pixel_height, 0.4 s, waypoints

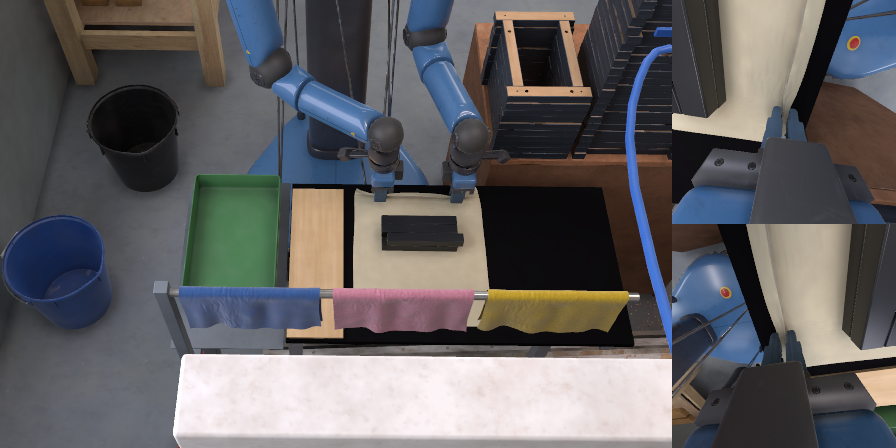R 121 1529 1036, 0 100 0, -1 0 -100, 11. L 301 1529 1033, 0 100 0, 1 0 100, 10. Base. Camera 1542, 1 85 53, 100 -1 0

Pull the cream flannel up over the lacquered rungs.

R379195011500502501489 L456197012500500500490 B500500500
